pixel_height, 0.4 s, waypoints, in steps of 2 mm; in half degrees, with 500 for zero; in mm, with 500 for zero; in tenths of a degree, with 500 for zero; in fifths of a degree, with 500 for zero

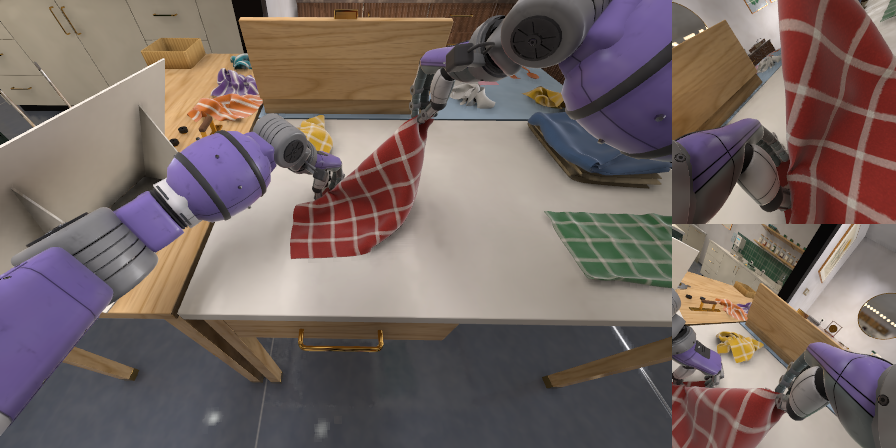R 149 223 433, -6 98 20, -26 -21 94, 0, tips 16 44 122, 22 57 125, 4 54 124, -12 52 122. L -19 436 462, 1 100 1, -57 1 -82, 40, tips 15 -20 124, 21 -74 125, 4 -76 125, -13 -73 122. Base. Head 0 50. Camera 1250, 0 77 64, 100 0 0

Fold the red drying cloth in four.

R421115514t501509496i499491497m500498499r500500500 L326195406501500500473t502482497i499512498m500507499r500506500 B500500500 E501499
